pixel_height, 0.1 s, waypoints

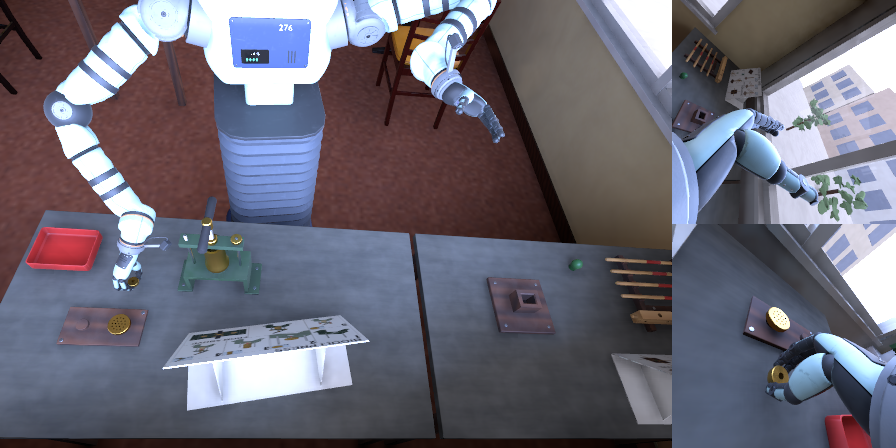R -425 1055 453, 0 100 0, -49 0 -87, 20, tips 13 23 105, 20 54 105, 5 55 105. L 340 477 567, -11 -17 -98, -92 -35 17, 81, tips 13 10 103, 18 -89 104, 3 -89 105. Base. Camera 1094, 11 83 54, 99 -13 0

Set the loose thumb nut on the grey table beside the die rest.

R135284016500500501486t502516496i499494498m500491497 L479122617500500500500 B500500500
